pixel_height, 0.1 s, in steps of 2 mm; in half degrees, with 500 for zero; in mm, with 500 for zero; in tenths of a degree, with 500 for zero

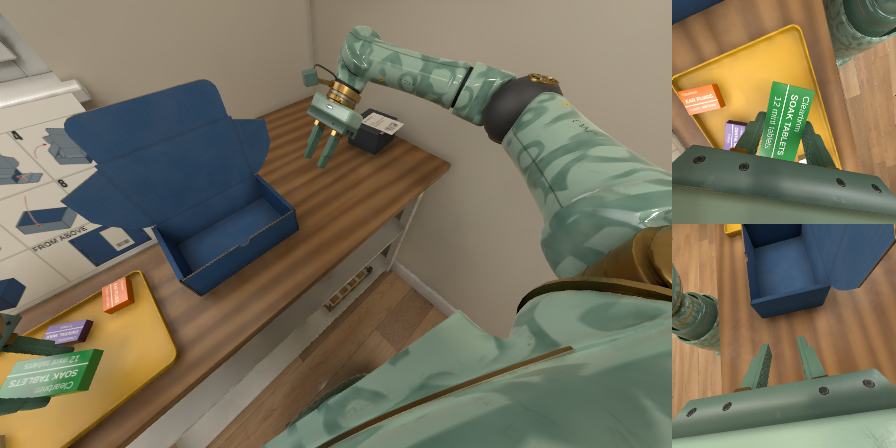R -46 318 428, -45 80 -41, -68 -1 73, 37. L -395 369 18, 13 99 1, 16 -1 -99, 49. Base. Camera 1243, 0 80 60, 100 0 0

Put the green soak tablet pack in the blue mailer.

R315157463 L028361455499472500494 B500500500
